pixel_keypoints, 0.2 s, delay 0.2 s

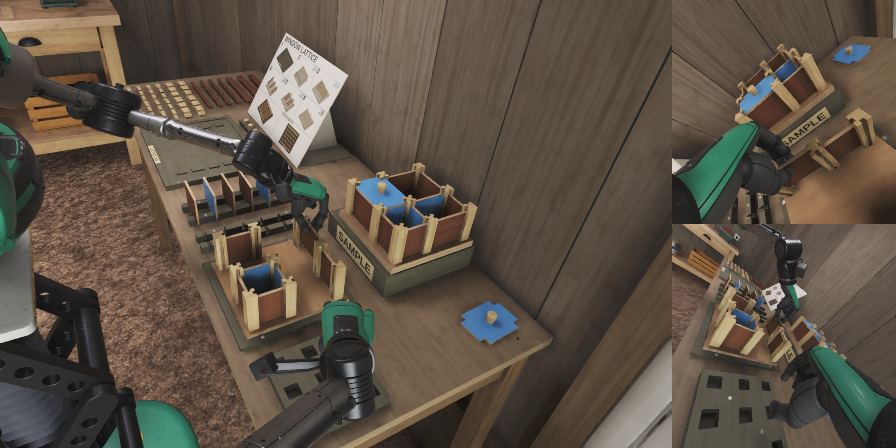R -5 188 725, -5 53 85, 3 -85 53, 19, tips 15 23 125, 15 71 125, 6 43 74, -10 41 66, -21 39 59. L -54 5 964, -3 77 63, -89 27 -37, 1, tips 15 -38 124, 24 -54 125, 6 -54 125, -10 -43 56, -22 -42 51. Base. Camera 703, 6 -79 -61

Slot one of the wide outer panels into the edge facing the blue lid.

R500634499496695498497655501t500500500i500500500m500500500l500500499 L473446515470515515477512512t500497499i500502499m500502499r500500500l501501501 B500500500
